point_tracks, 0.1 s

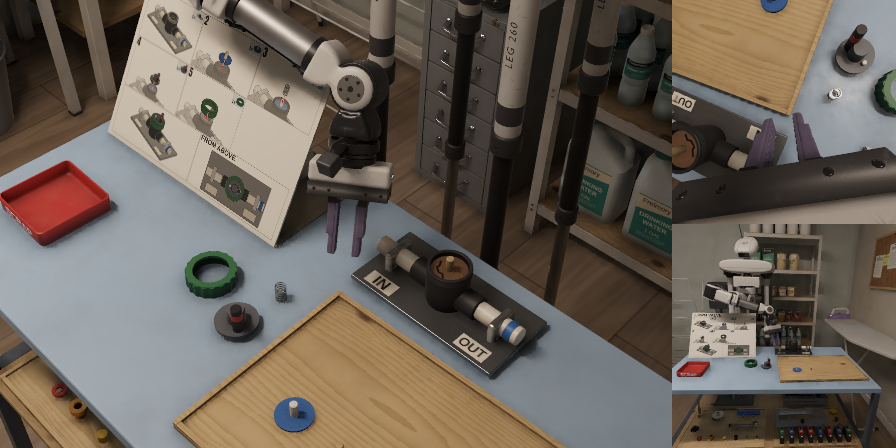R 12 30 1313, -9 95 29, -98 -13 14, 23. Base. Camera 1018, -1 -73 -69
0: (351.4, 160.8, 1.278)
1: (358.6, 246.4, 1.310)
2: (328.3, 242.3, 1.316)
base: (0.000, 0.000, 0.000)

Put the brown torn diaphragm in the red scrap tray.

0: (387.2, 152.3, 1.266)
1: (398.4, 238.2, 1.298)
2: (367.2, 236.5, 1.301)
